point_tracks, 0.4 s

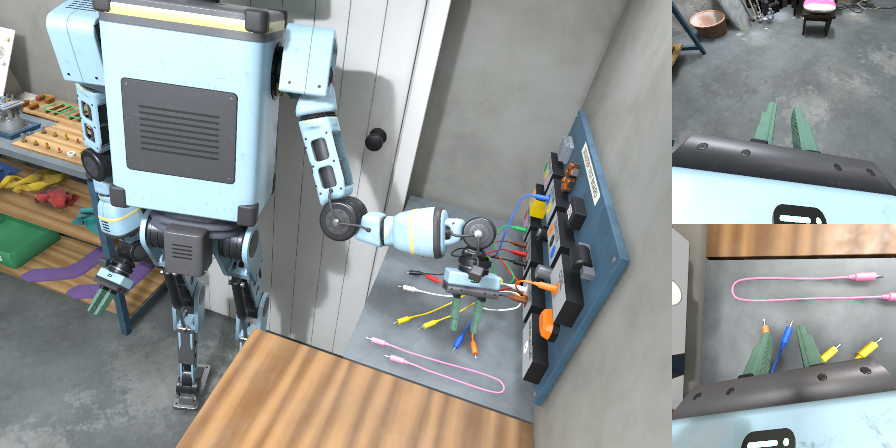R 281 224 1025, -13 99 10, -99 -13 -1, 34. L -721 259 1402, -39 86 -33, -86 -21 47, 22. Base. Camera 1598, 11 -81 -58
0: (471.9, 271.6, 1.014)
1: (475.3, 326.6, 1.025)
2: (450.8, 323.4, 1.025)
10: (116.8, 273.5, 1.442)
11: (90.6, 307.2, 1.412)
12: (99.2, 311.3, 1.392)
base: (0.000, 0.000, 0.000)

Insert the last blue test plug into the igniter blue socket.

0: (474.0, 278.4, 1.000)
1: (473.8, 331.4, 1.026)
2: (450.6, 327.5, 1.028)
10: (116.9, 273.4, 1.442)
11: (90.8, 307.1, 1.412)
12: (99.3, 311.2, 1.392)
